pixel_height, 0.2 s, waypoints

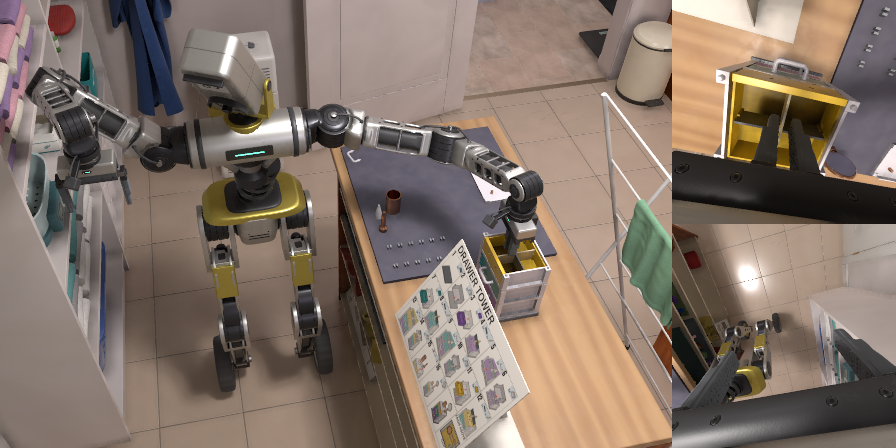R -511 1090 1095, 0 100 0, -98 0 -20, 110. L 421 1348 1187, 0 100 0, -21 0 98, 13. Base. Camera 1547, -1 73 69, 100 1 0

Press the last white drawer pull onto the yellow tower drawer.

R099201457 L495229233500500500556 B500500500
